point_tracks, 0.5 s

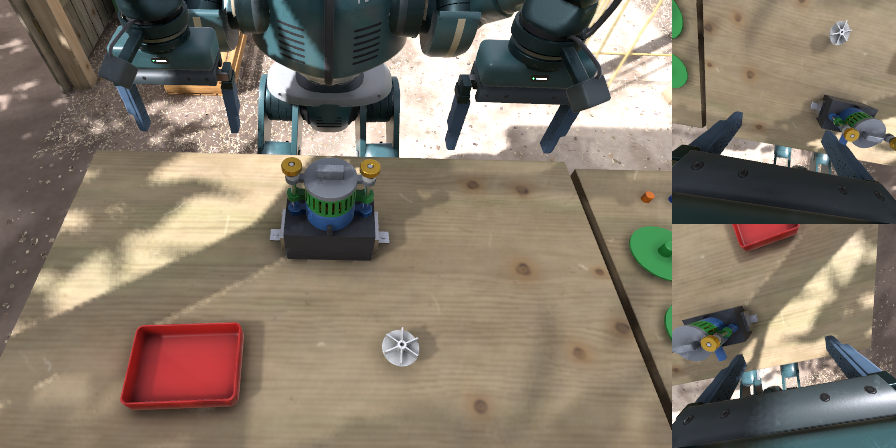R -196 -137 581, -2 58 81, -100 -2 -1, 110. L 204 -105 543, -2 58 81, -100 -3 0, 110. Base. Camera 640, 2 -58 -81
0: (160.4, 35.8, 0.484)
1: (236.8, 120.8, 0.582)
2: (138.5, 118.8, 0.580)
10: (538.2, 51.5, 0.446)
11: (447.3, 136.9, 0.543)
12: (551.8, 140.3, 0.543)
base: (0.000, 0.000, 0.000)

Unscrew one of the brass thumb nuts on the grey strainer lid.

0: (160.3, 35.9, 0.484)
1: (236.8, 120.9, 0.582)
2: (138.5, 118.9, 0.580)
10: (498.3, 50.7, 0.454)
11: (445.4, 119.7, 0.569)
12: (490.7, 153.4, 0.535)
